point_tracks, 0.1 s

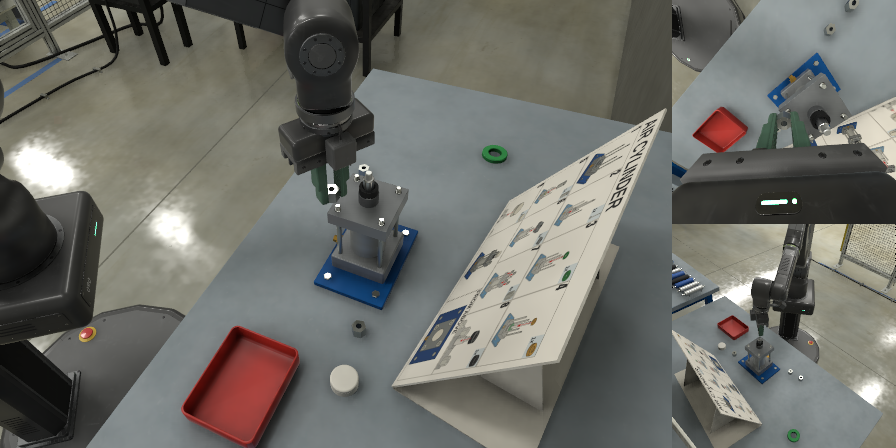R -6 -47 672, 4 66 75, 87 -40 29, 18. Base. Camera 660, -4 -65 -76
0: (325.2, 118.6, 0.582)
1: (318.3, 194.4, 0.667)
2: (342.3, 184.1, 0.678)
base: (0.000, 0.000, 0.000)

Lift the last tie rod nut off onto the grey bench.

0: (308.1, 126.6, 0.586)
1: (308.4, 197.1, 0.675)
2: (322.4, 194.4, 0.677)
base: (0.000, 0.000, -0.001)
